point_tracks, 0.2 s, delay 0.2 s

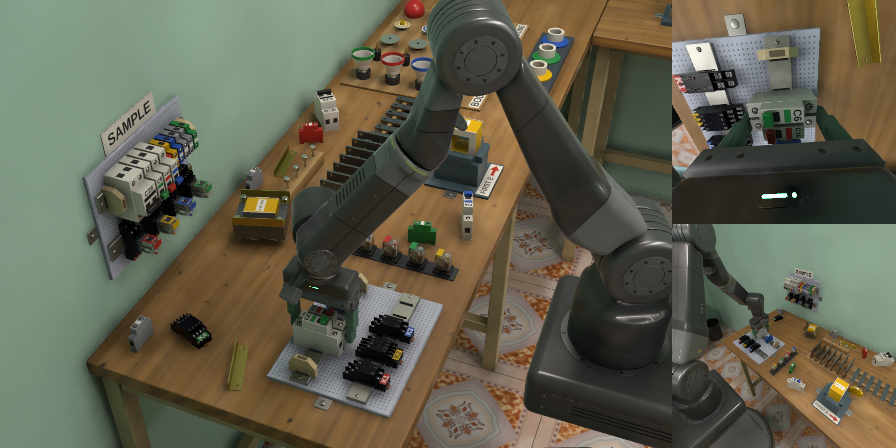R -21 165 1411, 3 78 63, -92 -23 33, 87. Base. Camera 1058, -3 -78 -63
0: (319.4, 269.9, 1.336)
1: (352.7, 333.9, 1.393)
2: (292.6, 316.0, 1.428)
base: (0.000, 0.000, 0.000)

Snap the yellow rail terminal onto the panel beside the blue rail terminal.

0: (319.0, 260.4, 1.324)
1: (352.3, 325.6, 1.381)
2: (291.8, 307.4, 1.417)
